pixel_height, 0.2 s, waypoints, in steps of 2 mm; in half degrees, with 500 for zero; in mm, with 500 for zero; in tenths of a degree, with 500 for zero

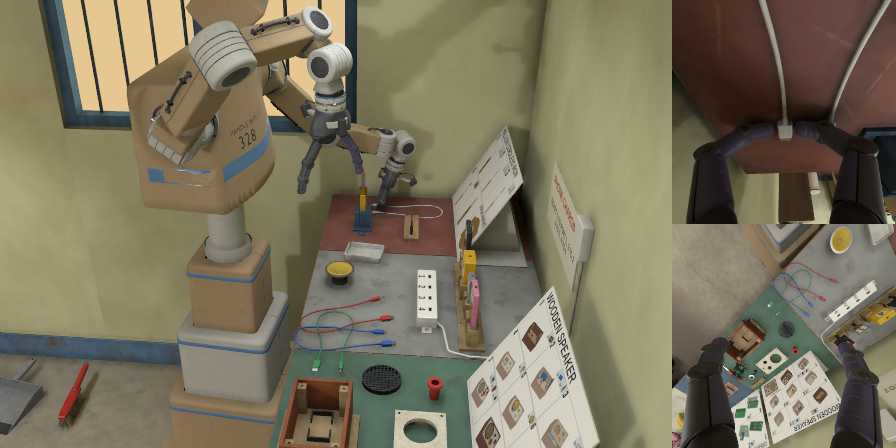R -15 602 1310, 0 100 0, 78 0 62, 126, tips 0 -74 146, 0 74 147. L 127 1052 2056, -32 95 2, -9 0 -100, 21, tips 0 19 130, 0 -19 131. Base. Camera 1854, 0 48 88, 100 1 0

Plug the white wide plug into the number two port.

R330176626i500500500 L377206400500500500501t500501500i500500500 B500500500
